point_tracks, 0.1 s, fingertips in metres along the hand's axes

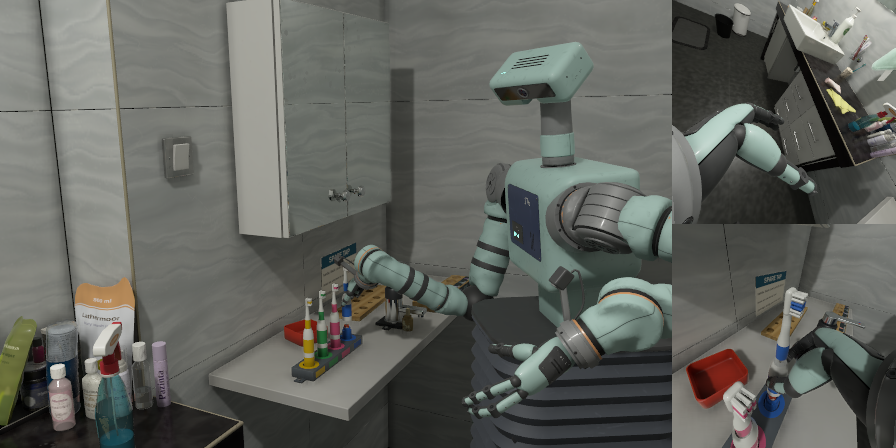R 29 203 1619, -51 77 39, 40 -19 90, 11, tips 13 22 104, 13 54 105, 6 38 53. L 200 205 830, -65 25 72, 48 -60 64, 81, tips 13 10 103, 18 -89 104, 3 -89 105. Base. Camera 1401, -3 -98 -19
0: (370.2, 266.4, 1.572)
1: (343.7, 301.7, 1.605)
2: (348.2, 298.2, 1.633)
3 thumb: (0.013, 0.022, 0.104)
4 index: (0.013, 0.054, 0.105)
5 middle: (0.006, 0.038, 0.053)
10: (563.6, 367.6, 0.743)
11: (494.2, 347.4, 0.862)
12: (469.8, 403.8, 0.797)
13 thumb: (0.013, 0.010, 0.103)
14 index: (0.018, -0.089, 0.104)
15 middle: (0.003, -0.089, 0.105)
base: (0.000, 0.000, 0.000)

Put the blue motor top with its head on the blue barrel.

0: (370.6, 266.9, 1.572)
1: (344.6, 301.5, 1.610)
2: (347.6, 299.3, 1.628)
3 thumb: (0.015, 0.041, 0.097)
4 index: (0.016, 0.035, 0.098)
5 middle: (0.006, 0.038, 0.052)
10: (563.7, 367.8, 0.743)
11: (494.2, 347.5, 0.862)
12: (469.8, 403.9, 0.797)
